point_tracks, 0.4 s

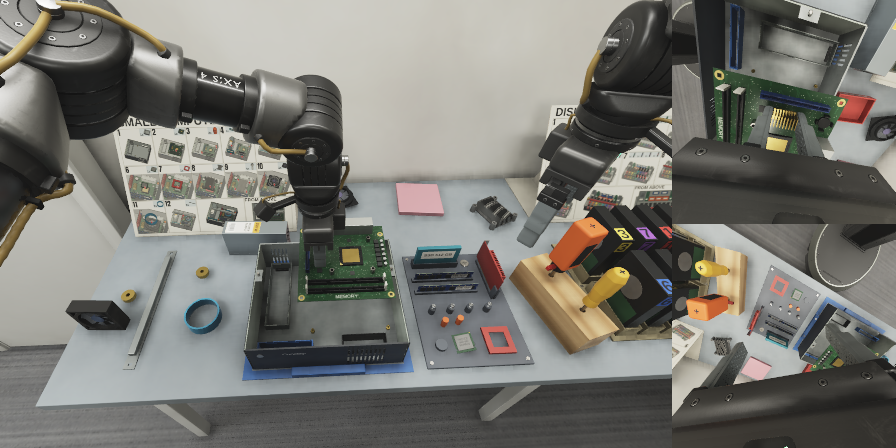R 289 -14 447, 0 68 73, -73 50 -46, 110. L -30 53 618, 0 69 73, -5 -73 69, 31. Base. Head -3 47. Camera 651, 0 -68 -73
0: (600.4, 135.1, 0.359)
1: (567.6, 190.9, 0.477)
2: (525.9, 237.5, 0.417)
10: (316.4, 205.0, 0.530)
11: (318.8, 240.9, 0.635)
12: (319.2, 262.5, 0.600)
base: (0.000, 0.000, 0.000)
head: (-0.051, 0.819)

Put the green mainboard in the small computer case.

0: (600.5, 135.2, 0.358)
1: (567.7, 190.9, 0.476)
2: (526.0, 237.7, 0.416)
10: (318.7, 237.1, 0.587)
11: (321.0, 271.2, 0.682)
12: (321.2, 279.4, 0.668)
base: (0.000, 0.000, 0.001)
head: (-0.049, 0.821)
